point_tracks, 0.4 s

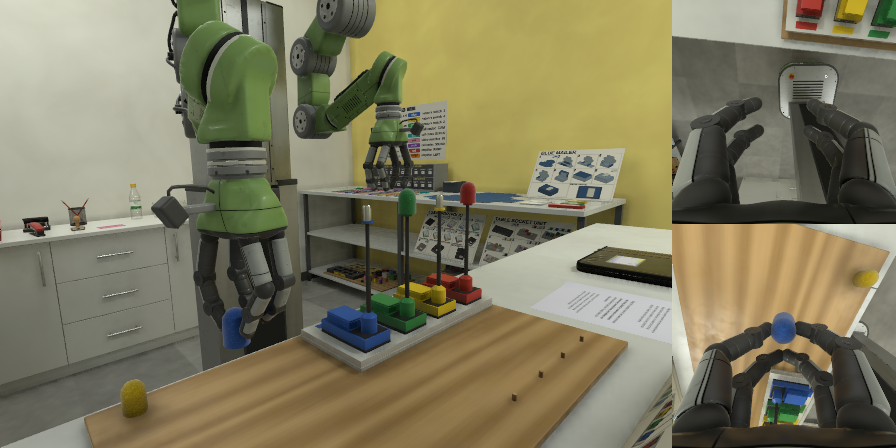R -95 99 423, 4 99 15, -81 -6 58, 20, tips 18 -18 146, 18 18 146, -18 3 146, -18 -7 146. L 127 -95 928, 4 99 17, -72 14 -68, 49, tips 18 33 147, 18 -32 147, -18 -32 147, -18 32 147. Base. Camera 1057, -3 -99 -17
0: (239.5, 204.4, 0.405)
1: (260.3, 318.1, 0.411)
2: (235.2, 310.8, 0.435)
3: (0.018, -0.018, 0.146)
4: (0.018, 0.018, 0.146)
5: (-0.018, 0.003, 0.146)
6: (-0.018, -0.007, 0.146)
10: (387.5, 131.4, 0.908)
11: (378.9, 184.1, 0.904)
12: (397.1, 182.0, 0.951)
13: (0.018, 0.033, 0.147)
14: (0.018, -0.032, 0.147)
15: (-0.018, -0.032, 0.147)
16: (-0.018, 0.032, 0.147)
base: (0.000, 0.000, 0.000)

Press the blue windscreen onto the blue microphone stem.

0: (317.4, 107.9, 0.444)
1: (328.0, 213.2, 0.453)
2: (315.3, 211.4, 0.473)
3: (0.018, 0.000, 0.139)
4: (0.018, -0.008, 0.134)
5: (-0.018, -0.023, 0.131)
6: (-0.018, 0.017, 0.132)
10: (387.6, 131.7, 0.908)
11: (378.8, 184.3, 0.904)
12: (397.1, 182.3, 0.952)
